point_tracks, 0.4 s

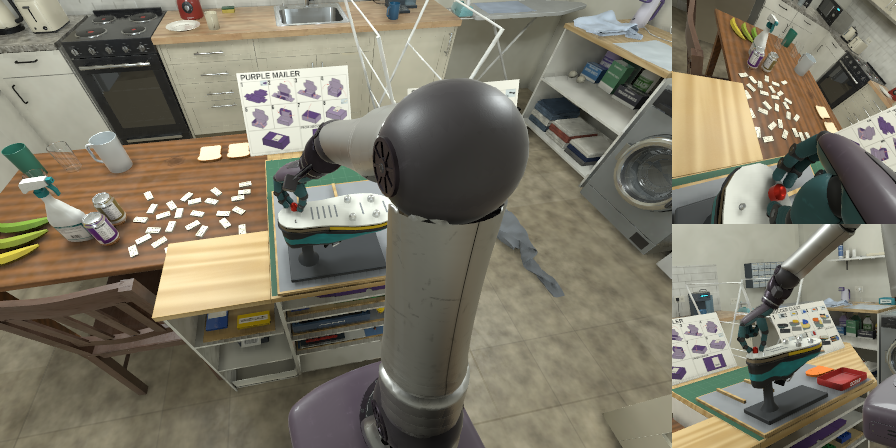R -102 -47 732, 0 66 75, -83 -42 37, 21, tips 15 29 124, 24 64 125, 6 65 125, -10 40 65, -21 38 58. Base. Camera 754, 0 -65 -76
0: (286.5, 162.9, 0.643)
1: (299.3, 206.8, 0.725)
2: (286.2, 200.2, 0.740)
3: (0.015, 0.029, 0.124)
4: (0.024, 0.064, 0.125)
5: (0.006, 0.065, 0.125)
6: (-0.010, 0.040, 0.065)
7: (-0.021, 0.038, 0.058)
base: (0.000, 0.000, 0.000)

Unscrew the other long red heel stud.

0: (286.6, 163.3, 0.642)
1: (295.0, 209.3, 0.720)
2: (290.4, 198.0, 0.745)
7: (-0.021, 0.039, 0.059)
